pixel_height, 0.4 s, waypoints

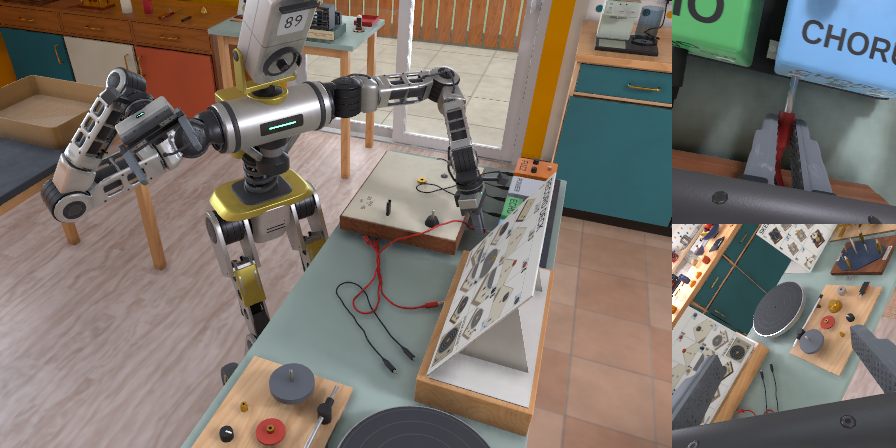R -323 515 945, 52 43 -74, -84 43 -34, 110. L 383 900 1254, 29 95 -12, -38 0 -92, 13. Base. Camera 948, -1 58 82, 100 1 0

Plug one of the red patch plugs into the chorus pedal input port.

R168160432 L482228047500500500487 B500500500
